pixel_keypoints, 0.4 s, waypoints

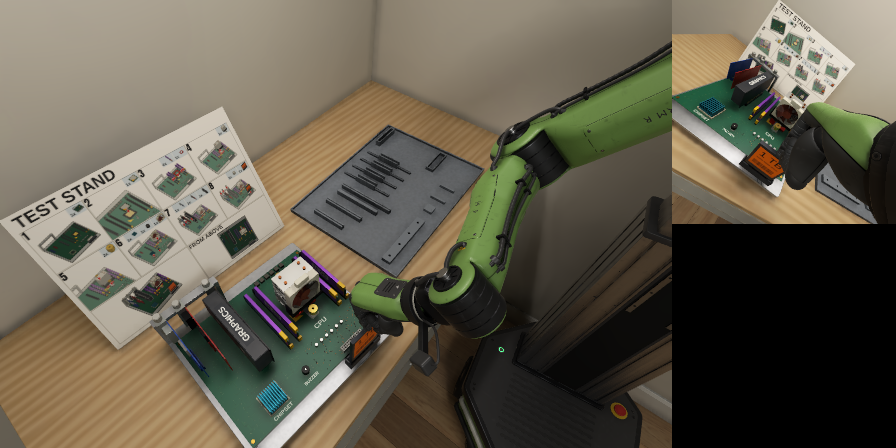R 54 165 635, -4 62 79, -78 -50 36, 0, tips 21 44 80, 17 48 124, 6 43 74, -10 40 66. Base. Camera 730, 0 -63 -78

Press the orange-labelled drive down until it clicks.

R539601514537658512527647512t500500500i500500500m500500500r500500500 B500500500
